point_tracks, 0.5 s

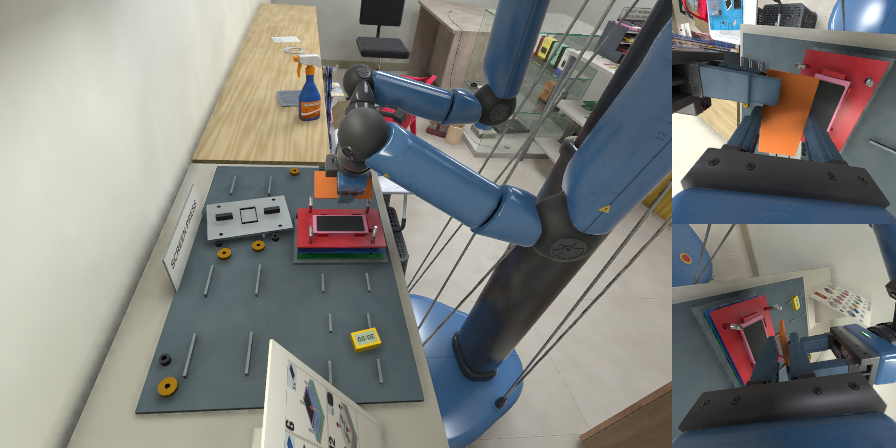R 57 -106 745, 2 98 -21, 10 -21 -97, 18. L 18 -85 727, -10 21 97, 1 98 -21, 59. Base. Camera 593, 6 -73 -68
0: (359.6, 122.3, 0.771)
1: (359.9, 176.6, 0.764)
2: (362.9, 170.3, 0.727)
10: (351.8, 160.5, 0.610)
11: (343.8, 200.7, 0.719)
12: (343.1, 164.9, 0.735)
base: (0.000, 0.000, 0.000)

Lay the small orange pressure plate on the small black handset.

0: (352.8, 106.1, 0.788)
1: (352.9, 159.6, 0.787)
2: (355.6, 153.5, 0.749)
10: (348.3, 156.6, 0.642)
11: (343.2, 212.0, 0.717)
12: (341.0, 185.8, 0.759)
